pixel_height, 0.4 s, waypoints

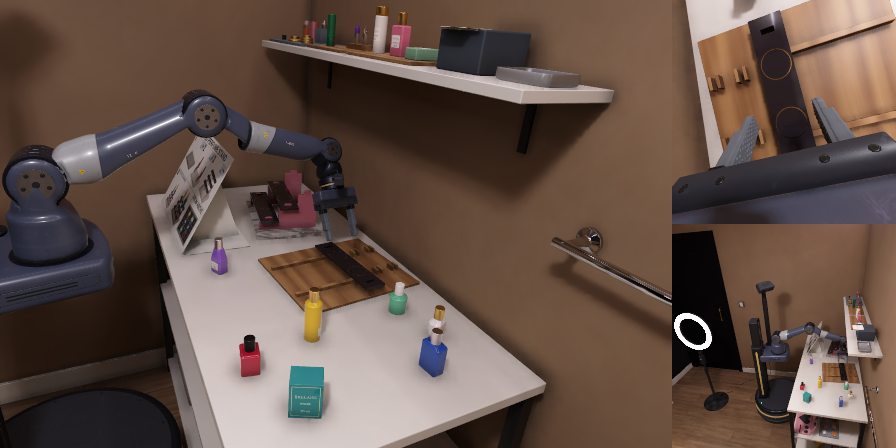R 49 512 1124, 25 88 -41, -85 0 -52, 66. Base. Camera 605, 3 40 92, 100 -7 0

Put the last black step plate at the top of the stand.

R346261025499499500500 B500500500
